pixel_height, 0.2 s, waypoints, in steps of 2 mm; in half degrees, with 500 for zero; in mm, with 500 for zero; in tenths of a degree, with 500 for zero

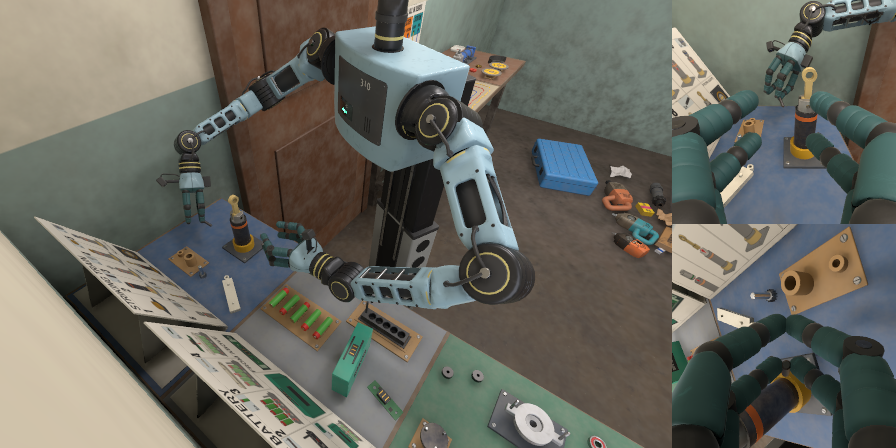R -403 693 741, 10 76 -65, -41 62 67, 0, tips 19 -5 131, 19 8 131, -19 12 131, -19 -9 131. L -138 596 577, -80 0 60, 60 0 80, 36, tips 18 26 131, 19 -26 131, -19 -26 131, -19 26 131. Base. Camera 1675, 1 69 72, 100 -2 0

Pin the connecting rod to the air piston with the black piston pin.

R200214492513520467500t500501499i500497499m500495498r500505498 L273236540500500500499t500501500i500500500m500499500r500501500 B500500500
